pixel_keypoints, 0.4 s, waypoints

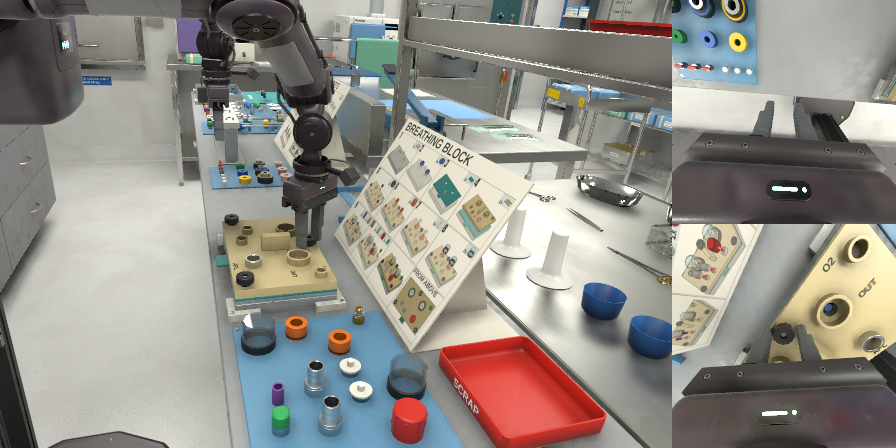R -52 26 940, -6 91 40, -56 30 -77, 35. L -288 -222 1210, -5 91 40, 28 40 -87, 27. Base. Camera 1321, 6 -91 -40

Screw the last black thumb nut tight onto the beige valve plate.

R475429499469511502476529497 L381289500 B500500500
